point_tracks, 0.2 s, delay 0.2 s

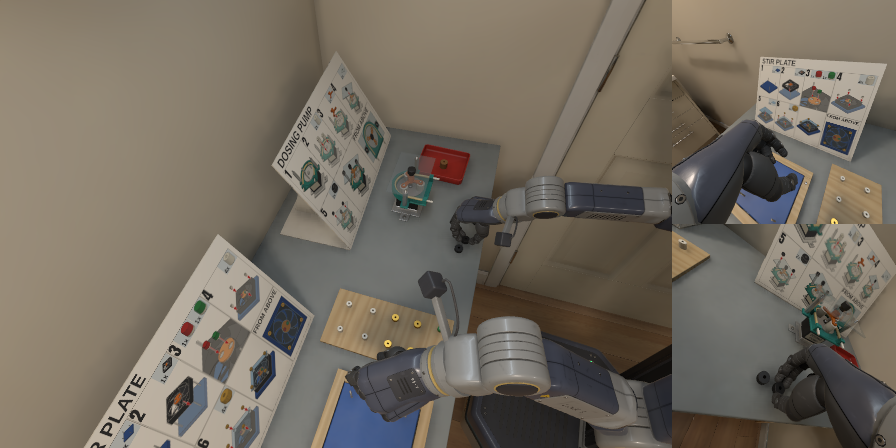R 313 32 953, 10 58 81, -80 -44 41, 13, tips 15 32 124, 24 61 125, 7 59 126, -10 40 62, -21 40 56. L 52 214 605, -14 18 97, 88 -42 21, 15, tips 15 -26 124, 15 -68 125, 6 -43 74, -10 -40 66, -21 -39 59. Base. Camera 1635, -9 -59 -81
0: (474.7, 205.3, 0.856)
1: (471.8, 239.5, 0.946)
2: (459.1, 233.3, 0.960)
3: (0.015, 0.032, 0.124)
4: (0.024, 0.061, 0.125)
5: (0.007, 0.059, 0.126)
6: (-0.010, 0.040, 0.062)
7: (-0.021, 0.040, 0.056)
10: (391.1, 379.4, 0.488)
11: (379.0, 357.8, 0.609)
12: (359.1, 369.2, 0.601)
13: (0.015, -0.026, 0.124)
14: (0.015, -0.068, 0.125)
15: (0.006, -0.043, 0.074)
16: (-0.010, -0.040, 0.066)
17: (-0.021, -0.039, 0.059)
base: (0.000, 0.000, 0.000)

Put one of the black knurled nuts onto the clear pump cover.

0: (476.4, 194.3, 0.834)
1: (470.6, 228.6, 0.927)
2: (462.0, 226.0, 0.933)
3: (0.016, 0.041, 0.122)
4: (0.023, 0.056, 0.124)
5: (0.006, 0.053, 0.124)
6: (-0.010, 0.041, 0.058)
7: (-0.021, 0.040, 0.054)
10: (391.2, 379.4, 0.488)
11: (379.1, 357.8, 0.608)
12: (359.2, 369.2, 0.601)
13: (0.015, -0.025, 0.124)
14: (0.015, -0.067, 0.125)
17: (-0.022, -0.039, 0.059)
